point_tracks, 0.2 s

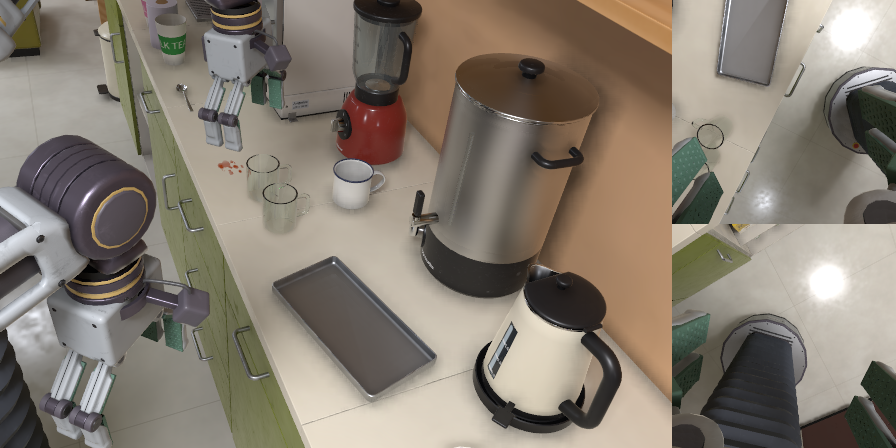R -201 156 620, -8 77 64, -37 57 -73, 112. L -126 -142 914, 0 76 65, -40 59 -70, 112. Camera 873, 8 -76 -64
0: (109.1, 299.0, 0.543)
1: (165.8, 336.8, 0.668)
2: (82.3, 440.6, 0.571)
10: (238.8, 44.2, 0.837)
11: (222.4, 147.1, 0.868)
12: (268.5, 102.4, 0.961)

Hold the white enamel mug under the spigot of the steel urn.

0: (109.2, 298.6, 0.543)
1: (165.8, 336.5, 0.668)
2: (82.4, 440.2, 0.571)
10: (242.8, 47.4, 0.842)
11: (229.9, 150.1, 0.874)
12: (275.6, 104.1, 0.964)
